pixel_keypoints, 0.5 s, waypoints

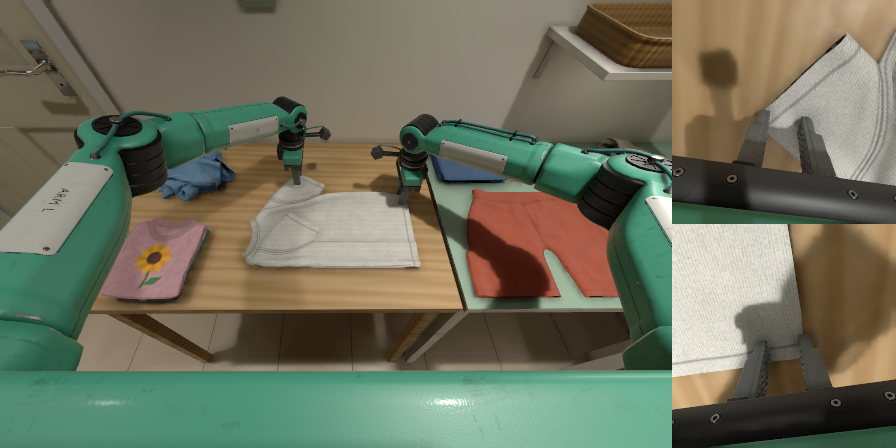R 191 -82 798, -1 60 80, -1 -80 60, 28. L -119 -146 847, 0 60 80, 1 80 -60, 28. Base. Head 0 53. Camera 603, 0 -60 -80

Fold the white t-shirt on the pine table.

R573411504565466507563451500 L456382504460436507461423500 B500500500 E499500
